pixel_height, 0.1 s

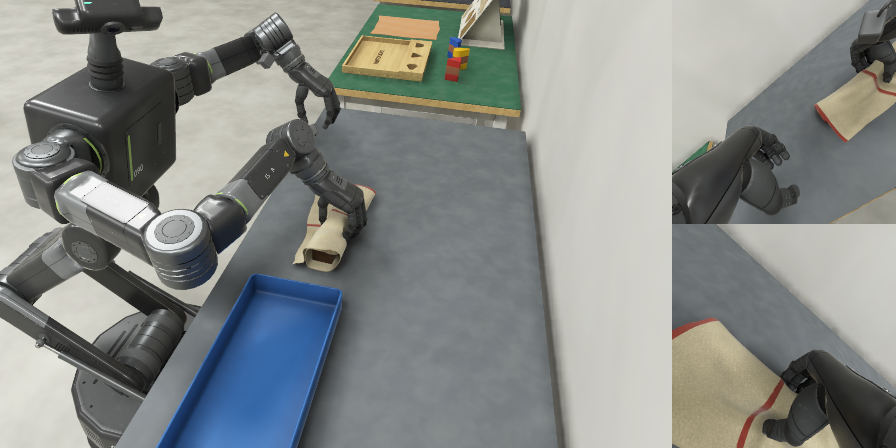R 34 664 872, 0 100 0, 99 0 -17, 40, tips 17 7 124, 21 63 125, 3 61 127, -13 59 122, -28 57 109. L -34 572 1169, 0 100 0, -97 0 24, 37, tips 15 -21 124, 21 -73 126, 4 -73 125, -12 -72 122, -28 -75 109. Base. Camera 690, 2 60 80, 100 -3 0

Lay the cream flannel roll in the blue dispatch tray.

R343223031500500500485t499524498i499491498m501491497r500496499l500500500 L315120118500500500501t500500500i500500500m500500500r500500500l500500500 B500500500
